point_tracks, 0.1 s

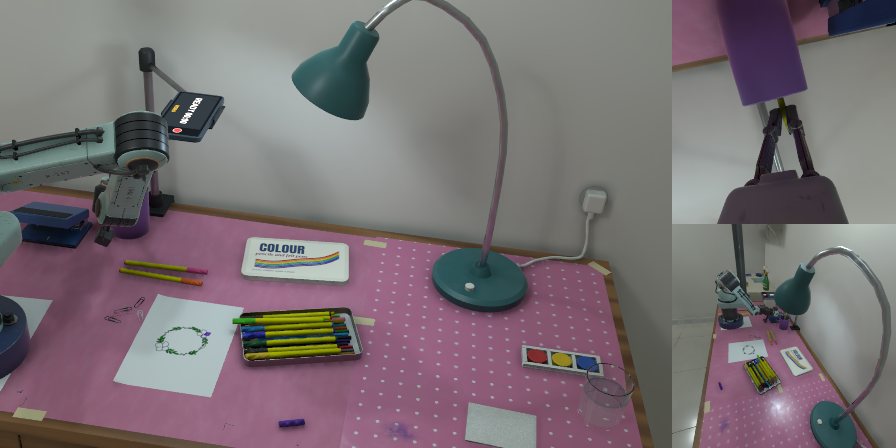R -382 -82 1469, -14 -23 96, -99 1 -14, 7. Camera 879, 7 -83 -55
0: (114.6, 189.7, 1.354)
1: (130.3, 177.1, 1.471)
2: (114.7, 177.1, 1.467)

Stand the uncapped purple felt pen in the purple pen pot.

0: (115.1, 192.2, 1.357)
1: (128.8, 180.4, 1.474)
2: (117.3, 180.4, 1.472)
